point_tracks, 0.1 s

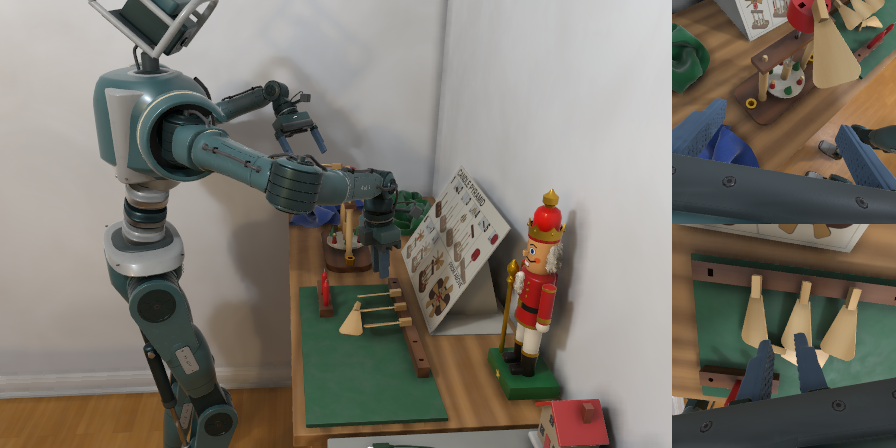R 101 103 1372, 6 90 43, 42 37 -83, 22. L -83 -208 1762, 45 88 -16, -73 26 -63, 110. Base. Camera 773, 1 -92 -40
0: (378.0, 220.9, 1.320)
1: (375.2, 264.6, 1.389)
2: (384.1, 272.6, 1.355)
10: (288.3, 116.4, 1.780)
11: (289.1, 155.8, 1.720)
12: (323.0, 147.4, 1.803)
base: (0.000, 0.000, 0.000)

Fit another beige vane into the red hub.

0: (388.2, 237.6, 1.298)
1: (386.4, 281.3, 1.367)
2: (393.2, 290.3, 1.330)
10: (288.2, 116.5, 1.781)
11: (289.0, 155.9, 1.721)
12: (322.9, 147.5, 1.803)
